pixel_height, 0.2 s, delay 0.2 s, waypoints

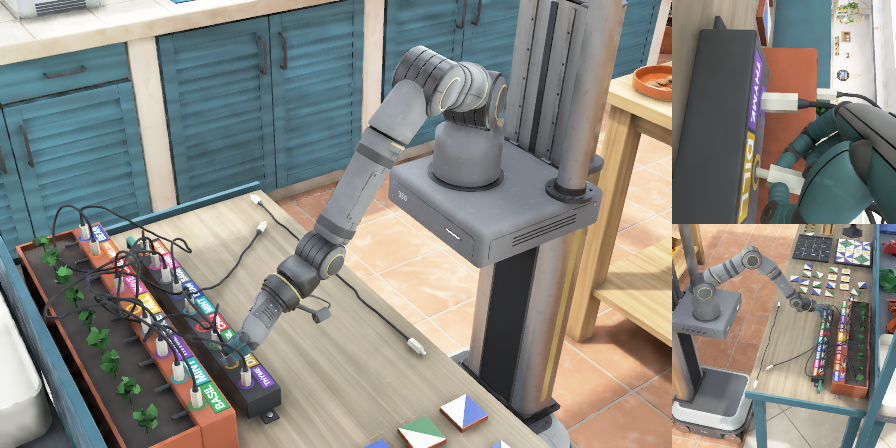R -169 792 852, -73 68 -6, -16 -26 -95, 3, tips 11 26 91, 16 46 93, 6 38 52. Base. Camera 841, 0 54 84, 100 0 0

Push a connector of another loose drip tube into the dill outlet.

R225360042501500499497t507524485i506478481m500500500 B500499500
